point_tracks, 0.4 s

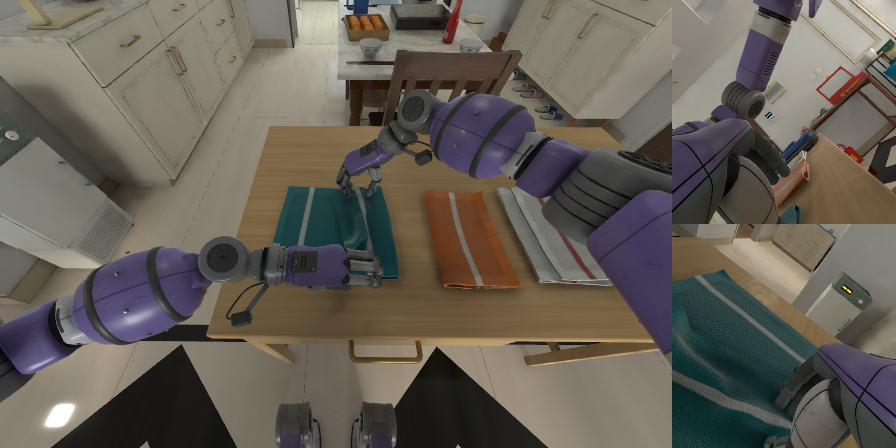R 58 -80 585, 2 58 82, -100 0 2, 30, tips 15 25 124, 21 69 125, 4 70 125, -13 68 121. L 42 107 418, 67 35 66, -74 31 60, 51, tips 15 -14 125, 21 -80 125, 4 -80 125, -13 -80 122. Base. Head 0 54. Camera 1214, 0 -58 -81
0: (361.7, 151.5, 0.487)
1: (368.0, 191.1, 0.584)
2: (348.0, 191.1, 0.585)
3: (0.015, 0.025, 0.124)
4: (0.021, 0.069, 0.125)
5: (0.004, 0.070, 0.125)
6: (-0.013, 0.068, 0.121)
10: (308.8, 267.7, 0.339)
11: (343.5, 285.3, 0.439)
12: (375.3, 279.2, 0.397)
13: (0.015, -0.014, 0.125)
14: (0.021, -0.080, 0.125)
15: (0.004, -0.080, 0.125)
16: (-0.013, -0.080, 0.122)
base: (0.000, 0.000, 0.000)
head: (0.000, 0.951)

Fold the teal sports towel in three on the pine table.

0: (357.8, 148.4, 0.479)
1: (369.0, 188.5, 0.575)
2: (344.9, 189.4, 0.579)
3: (0.015, 0.020, 0.124)
4: (0.021, 0.074, 0.125)
5: (0.004, 0.074, 0.125)
6: (-0.013, 0.075, 0.121)
10: (301.4, 257.2, 0.345)
11: (336.0, 277.3, 0.447)
12: (369.7, 269.7, 0.401)
13: (0.015, -0.010, 0.125)
14: (0.021, -0.084, 0.125)
15: (0.004, -0.084, 0.125)
16: (-0.013, -0.085, 0.122)
